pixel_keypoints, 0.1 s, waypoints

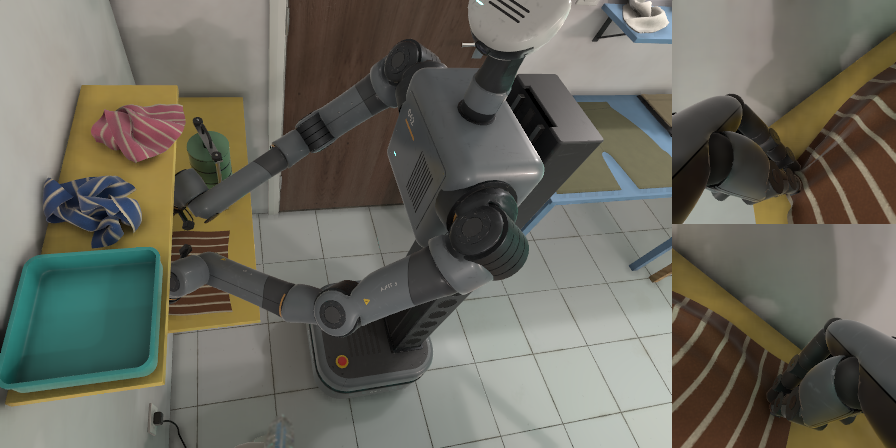R -488 37 1124, -16 56 82, -97 7 -23, 0, tips 15 42 124, 24 48 124, 6 46 124, -14 43 56. L -455 209 1013, -16 55 82, 97 -6 23, 0, tips 17 -39 125, 24 -53 126, 6 -48 125, -14 -43 56. Base. Camera 1026, 14 -56 -82

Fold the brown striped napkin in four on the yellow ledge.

R313480499326517499317518499t502493498i501516501m500520502r500499506 L304595502320625501311626501t505465483i499518492m500515491r500501500 B500500500
